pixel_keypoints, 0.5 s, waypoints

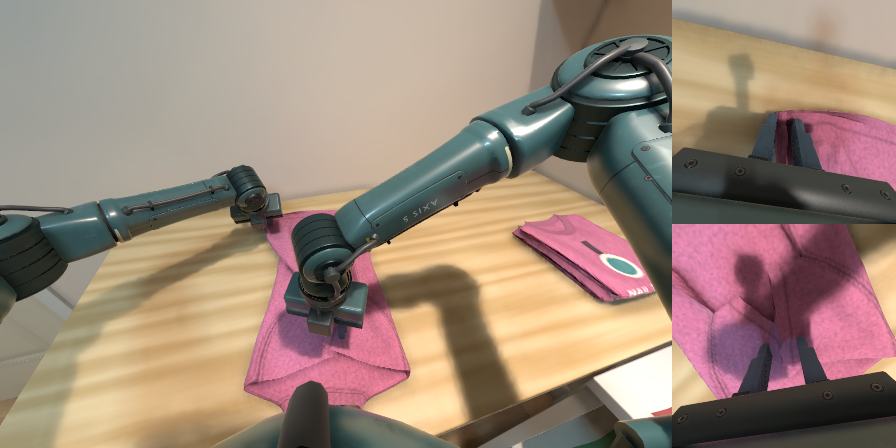R -11 178 415, 2 73 69, 98 13 -17, 33. L -194 -6 659, -10 32 94, 98 -15 16, 20. Base. Camera 1204, 0 -78 -63

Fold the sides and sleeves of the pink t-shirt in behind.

R489597503 L423470508436495505426497508 B500500500
